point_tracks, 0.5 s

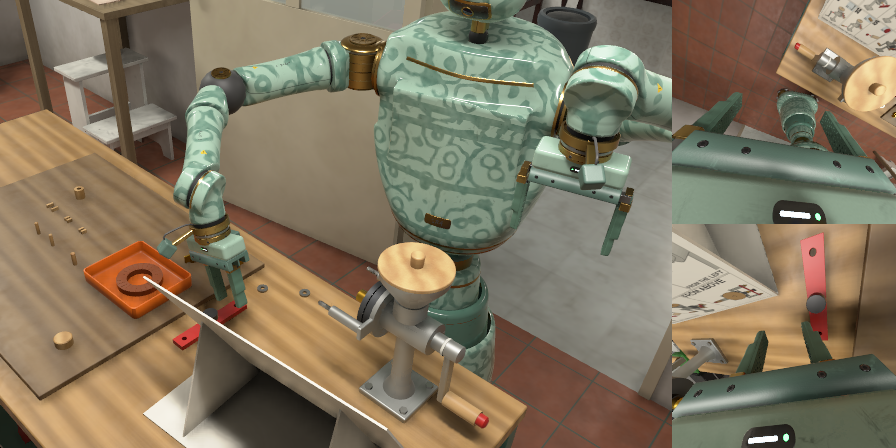R -190 130 1184, 18 90 39, -73 -14 67, 48. L 302 10 883, -4 82 57, -89 -29 35, 110. Base. Camera 879, 4 -82 -57
0: (212.4, 235.6, 1.138)
1: (241.3, 299.4, 1.161)
2: (218.0, 291.3, 1.207)
10: (583.1, 151.6, 0.814)
11: (512.2, 216.4, 0.905)
12: (610.0, 244.8, 0.860)
base: (0.000, 0.000, 0.000)

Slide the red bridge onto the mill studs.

0: (204.6, 248.5, 1.137)
1: (221.4, 309.5, 1.187)
2: (197.5, 292.2, 1.223)
10: (583.3, 151.7, 0.814)
11: (512.4, 216.4, 0.905)
12: (610.2, 244.9, 0.860)
